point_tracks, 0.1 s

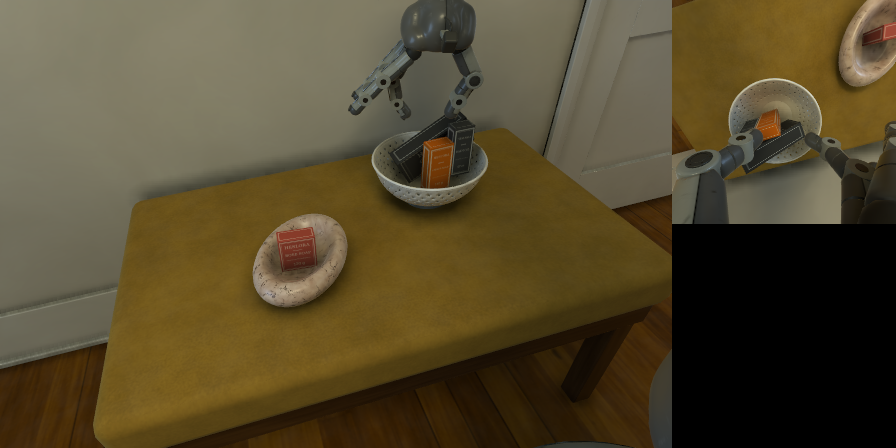R 160 -203 735, 3 75 66, -100 -2 7, 56, tips 0 -41 176, 30 125 157, 0 38 178, -30 121 160. Camera 543, -7 -77 -64
0: (435.8, 32.9, 0.656)
1: (449.5, 105.5, 0.732)
2: (405.3, 105.6, 0.737)
3: (0.000, -0.041, 0.176)
4: (0.030, 0.125, 0.157)
5: (0.000, 0.038, 0.178)
6: (-0.030, 0.121, 0.160)

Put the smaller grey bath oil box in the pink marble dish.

0: (452.9, 22.7, 0.668)
1: (465.6, 93.7, 0.747)
2: (422.9, 97.2, 0.745)
5: (0.000, 0.039, 0.178)
6: (-0.030, 0.124, 0.157)
